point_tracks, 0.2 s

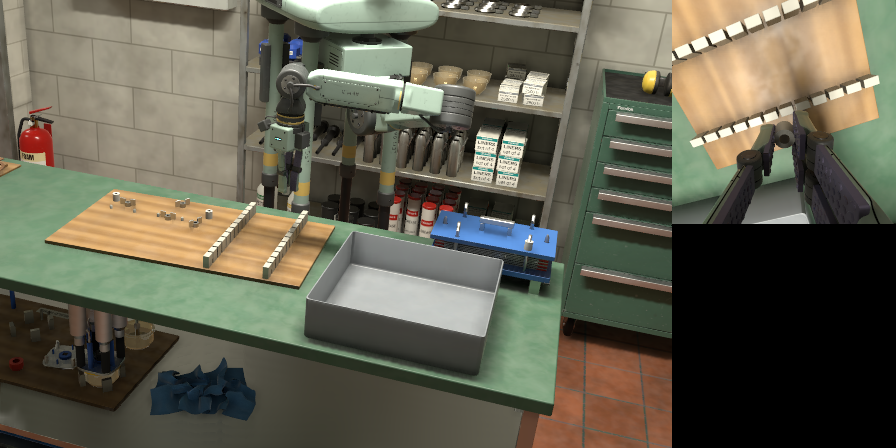R -116 -94 1866, -9 90 42, 55 -30 77, 15. Base. Camera 870, 7 -91 -42
0: (288.4, 133.9, 1.816)
1: (280.7, 184.8, 1.853)
2: (289.8, 180.7, 1.880)
base: (0.000, 0.000, 0.000)

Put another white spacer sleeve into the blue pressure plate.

0: (317.0, 138.2, 1.785)
1: (310.3, 189.9, 1.822)
2: (317.1, 185.9, 1.847)
